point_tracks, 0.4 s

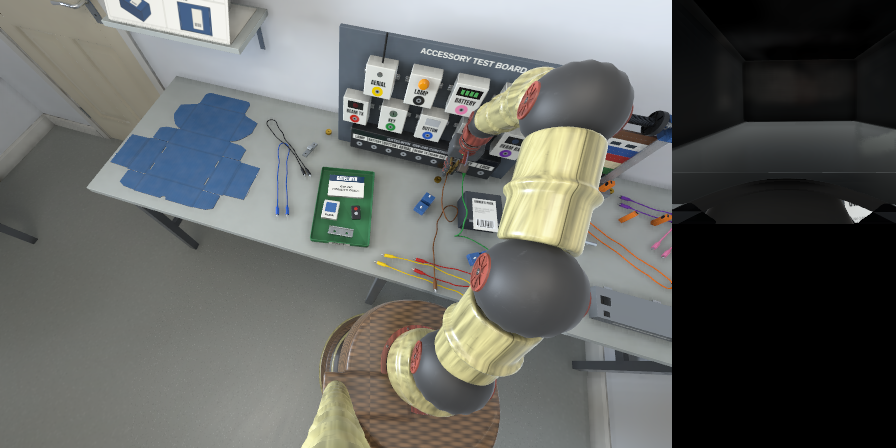R 399 -192 1012, 4 26 96, 96 25 -11, 10. Base. Camera 911, 0 -43 -90
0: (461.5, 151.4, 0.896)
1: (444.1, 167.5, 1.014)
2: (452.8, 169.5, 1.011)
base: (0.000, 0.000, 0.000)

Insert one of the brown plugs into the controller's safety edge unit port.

0: (461.8, 149.0, 0.898)
1: (446.1, 165.2, 1.016)
2: (451.9, 166.5, 1.013)
